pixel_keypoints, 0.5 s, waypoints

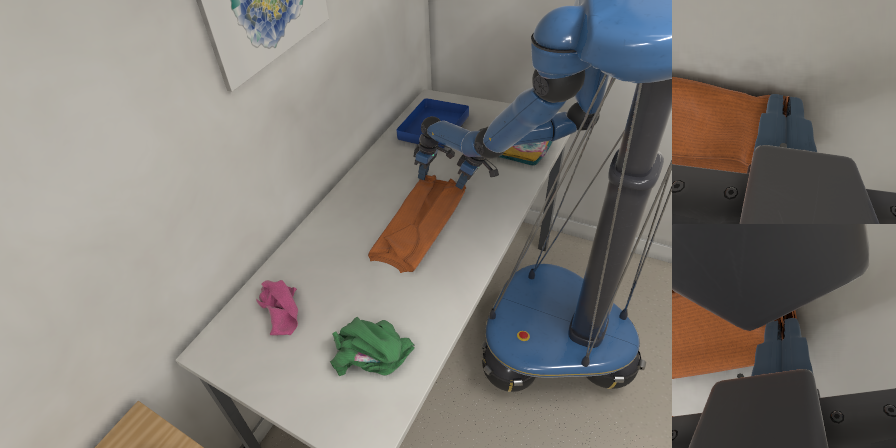R 466 -149 1906, -19 63 75, 56 -56 61, 4. L 337 -189 1981, -3 71 70, 55 -58 60, 4. Base. Camera 2086, -16 -72 -68

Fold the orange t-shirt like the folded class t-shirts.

R634387458619423463621421460 L583375454581408460581411465 B500500500
